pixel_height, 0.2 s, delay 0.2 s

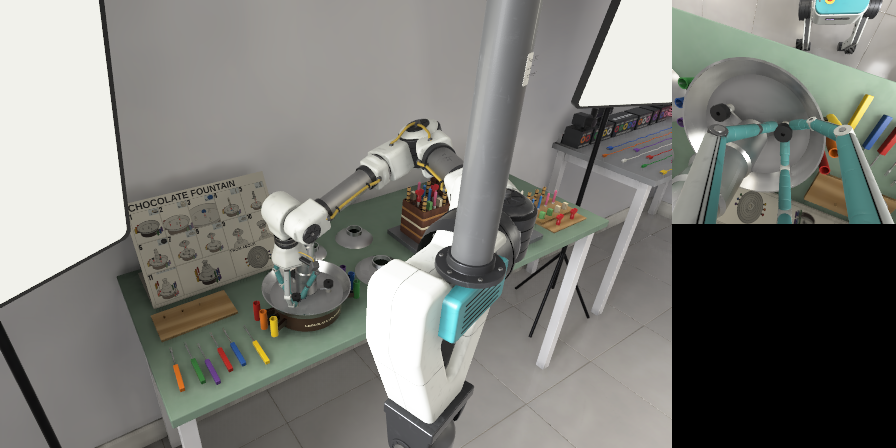R -100 818 962, 5 99 16, -93 10 -34, 21, tips 0 -17 198, 15 6 198, -14 10 198. Base. Camera 907, 0 52 85, 100 -1 0

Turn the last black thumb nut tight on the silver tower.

R295297089502560505485t500511497i482494494m515488494
